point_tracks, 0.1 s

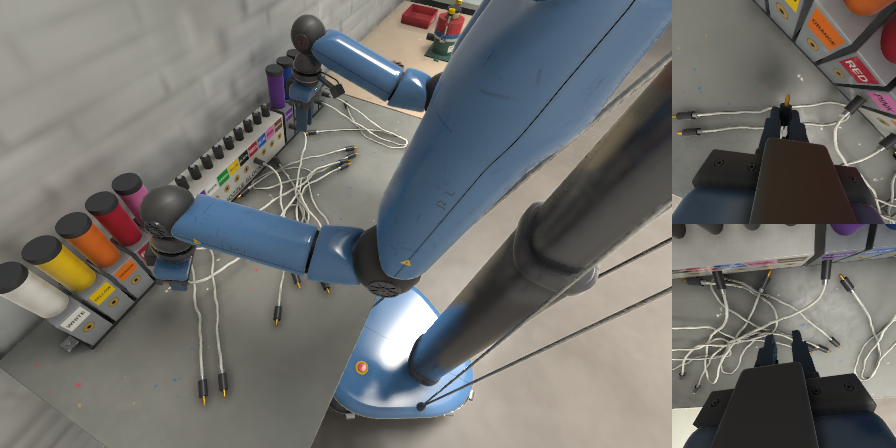R -86 -275 845, -12 57 81, 35 -74 57, 24. L -309 112 619, -31 59 75, -8 -80 59, 14. Base. Camera 1507, 5 -60 -80
0: (305.3, 80.2, 0.747)
1: (299.8, 126.4, 0.832)
2: (306.5, 117.4, 0.857)
10: (174.8, 247.4, 0.529)
11: (181.5, 271.5, 0.629)
12: (177.9, 287.2, 0.609)
base: (0.000, 0.000, 0.000)

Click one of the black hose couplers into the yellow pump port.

0: (305.2, 80.2, 0.747)
1: (299.8, 126.5, 0.832)
2: (306.5, 117.5, 0.857)
10: (143.7, 264.2, 0.498)
11: (156.8, 287.0, 0.597)
12: (151.5, 296.7, 0.585)
